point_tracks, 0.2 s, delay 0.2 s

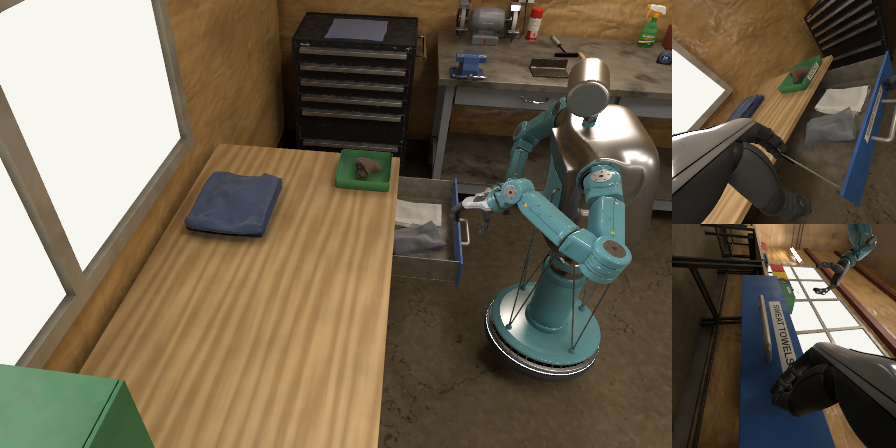R 491 -62 2031, -84 31 44, -46 3 -89, 0, tips 14 42 124, 22 52 125, 4 49 123. L 413 4 1586, -5 75 66, 81 41 -41, 68, tips 15 -5 124, 21 -89 126, 5 -88 125. Base. Camera 1979, 1 -77 -64
0: (488.2, 197.3, 1.977)
1: (459.4, 207.4, 2.040)
2: (458.2, 207.4, 2.022)
3: (0.014, 0.042, 0.124)
4: (0.022, 0.052, 0.125)
5: (0.004, 0.049, 0.123)
10: (477.3, 193.9, 1.507)
11: (481.5, 230.3, 1.568)
12: (455.4, 218.5, 1.604)
13: (0.015, -0.005, 0.124)
14: (0.021, -0.089, 0.126)
15: (0.005, -0.088, 0.125)
base: (0.000, 0.000, 0.000)

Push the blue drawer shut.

0: (476.9, 196.1, 1.983)
1: (448.5, 206.2, 2.045)
2: (447.2, 206.3, 2.027)
3: (0.015, 0.045, 0.122)
4: (0.021, 0.049, 0.124)
5: (0.004, 0.051, 0.125)
10: (477.1, 193.8, 1.507)
11: (481.3, 230.1, 1.569)
12: (455.3, 218.4, 1.604)
13: (0.015, -0.006, 0.124)
14: (0.021, -0.088, 0.126)
